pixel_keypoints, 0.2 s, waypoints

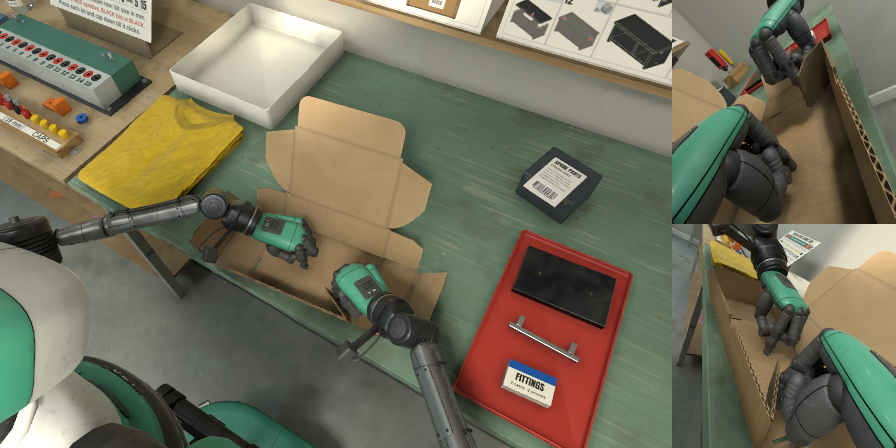R 4 134 869, -28 29 91, -44 -88 15, 0, tips 21 44 81, 17 48 124, 6 43 74, -10 40 66, -22 39 60. L -64 83 942, 40 59 70, -88 4 47, 0, tips 21 -44 80, 18 -46 124, 6 -44 74, -10 -40 66, -23 -38 59. Base. Camera 838, -6 -56 -83

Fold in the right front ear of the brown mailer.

R520587502502610502498596502t500500500i499503501m500500500r500500500l500500500 L442512510465561510473561510t499500500i498489503m500500500l500500500 B500500500
